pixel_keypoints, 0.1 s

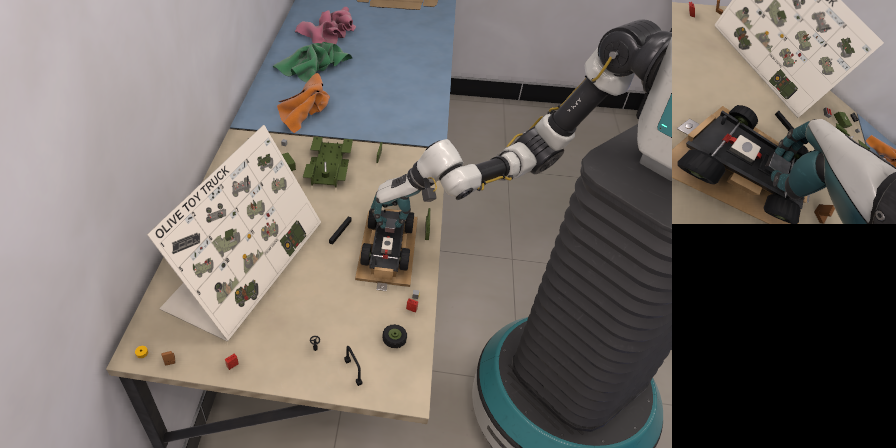R 135 -5 1476, 1 74 67, -98 -12 14, 19, tips 15 29 124, 24 63 125, 6 63 125, -10 43 56, -22 42 50. Base. Camera 1877, -1 -72 -70

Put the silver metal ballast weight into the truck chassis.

R553438504558497502547496501t502516495i499492498m500493497r500499501l501500500 B500500500
